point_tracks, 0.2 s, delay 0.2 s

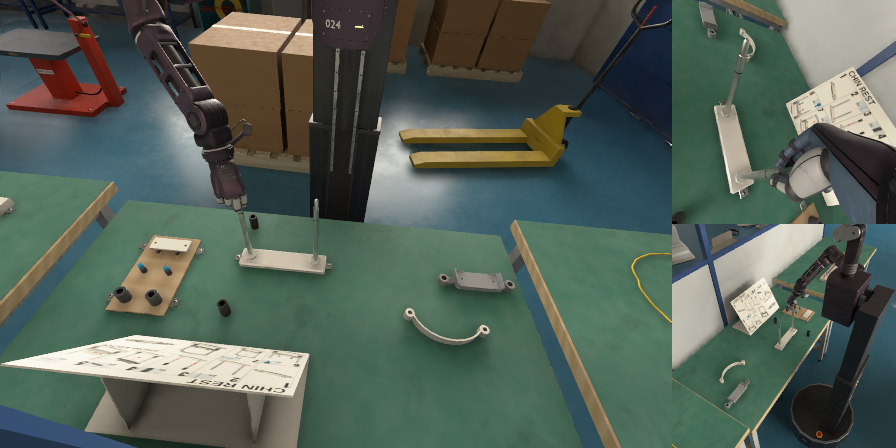R -236 -54 723, -17 49 86, 45 81 -37, 6, tips 14 30 104, 17 49 105, 3 49 105, -8 33 51, -18 33 46. Base. Camera 741, 6 -68 -73
0: (231.3, 168.6, 0.620)
1: (235.6, 196.4, 0.728)
2: (239.1, 204.9, 0.718)
3: (0.014, 0.030, 0.104)
4: (0.017, 0.049, 0.105)
5: (0.003, 0.049, 0.105)
6: (-0.008, 0.033, 0.051)
7: (-0.018, 0.033, 0.046)
base: (0.000, 0.000, 0.000)

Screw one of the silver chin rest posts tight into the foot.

0: (225.1, 170.1, 0.617)
1: (237.6, 197.5, 0.727)
2: (237.0, 204.5, 0.718)
3: (0.012, 0.047, 0.097)
4: (0.019, 0.041, 0.102)
5: (0.005, 0.043, 0.102)
6: (-0.008, 0.034, 0.048)
7: (-0.018, 0.034, 0.043)
